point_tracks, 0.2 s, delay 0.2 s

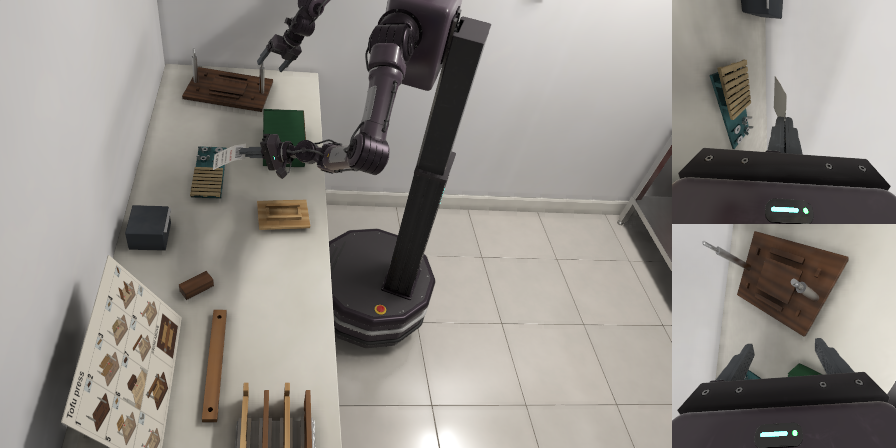R -241 -592 2166, -61 49 62, 75 9 66, 88. L -288 -224 1829, -97 -3 24, -16 -67 -72, 0. Base. Camera 2180, 10 -69 -72
0: (288.1, 41.6, 2.092)
1: (258.0, 59.8, 2.131)
2: (281.8, 67.6, 2.202)
10: (279.5, 151.4, 1.800)
11: (242.4, 149.0, 1.822)
12: (244.2, 153.9, 1.837)
base: (0.000, 0.000, 0.000)

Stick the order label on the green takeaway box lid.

10: (299.6, 136.7, 1.861)
11: (263.5, 134.5, 1.883)
12: (265.0, 139.3, 1.898)
